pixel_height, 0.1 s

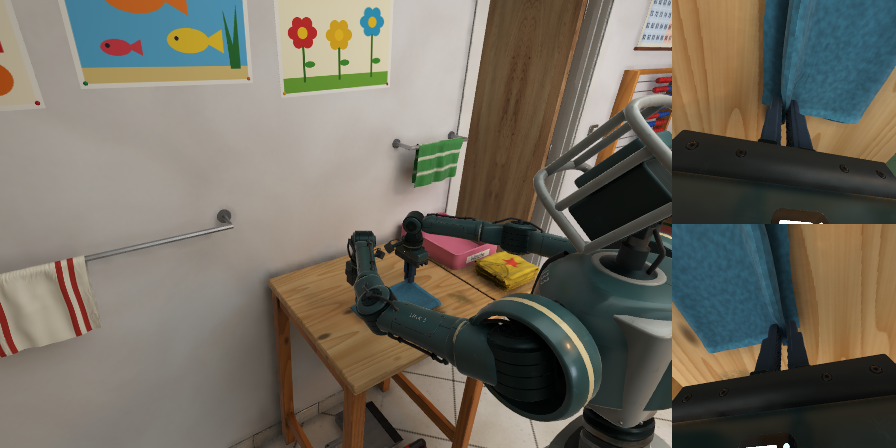R 258 715 1082, 2 100 -1, -53 2 85, 9. L 85 719 959, 0 100 0, 52 0 -85, 8. Base. Camera 762, 0 43 90, 100 -1 0

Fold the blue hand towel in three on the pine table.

R407278041500500500499 L359300038500500500501 B500500500
